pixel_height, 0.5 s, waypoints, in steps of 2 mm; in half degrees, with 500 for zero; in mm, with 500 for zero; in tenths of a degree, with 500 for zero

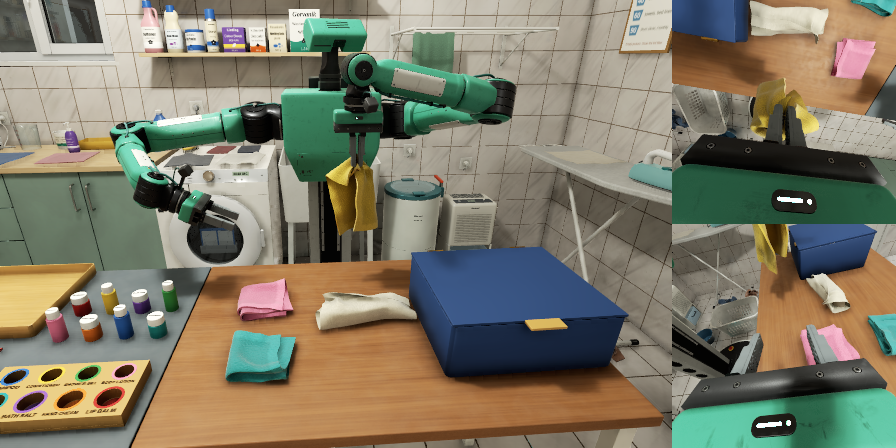R -275 391 955, 91 42 6, 6 0 -100, 61. L 50 233 948, -1 100 1, -100 -1 -7, 5. Base. Camera 1391, 0 39 92, 100 0 0

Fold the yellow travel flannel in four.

R231219500 L356160579500500500499 B500500500
